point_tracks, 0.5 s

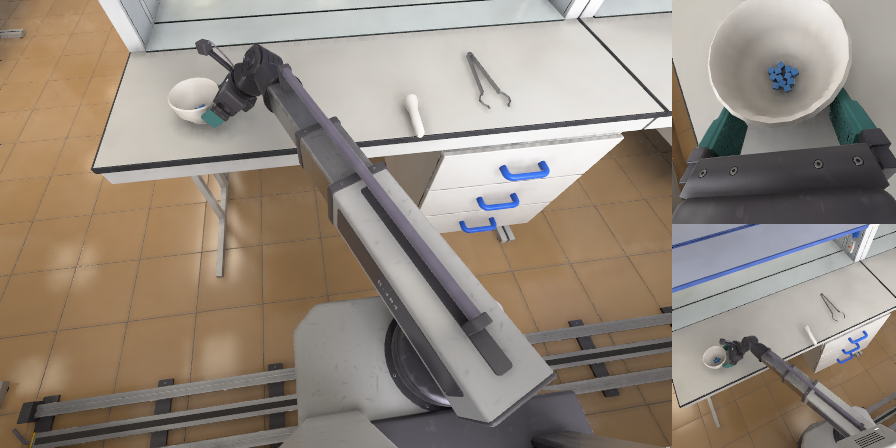R -292 -295 744, -76 19 62, 17 -86 48, 94. Camera 547, 0 -48 -88
0: (245.2, 80.5, 0.670)
1: (209.0, 120.3, 0.717)
2: (225.3, 89.2, 0.772)

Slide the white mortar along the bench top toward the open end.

0: (225.5, 80.4, 0.670)
1: (190.7, 121.1, 0.715)
2: (206.7, 89.8, 0.770)
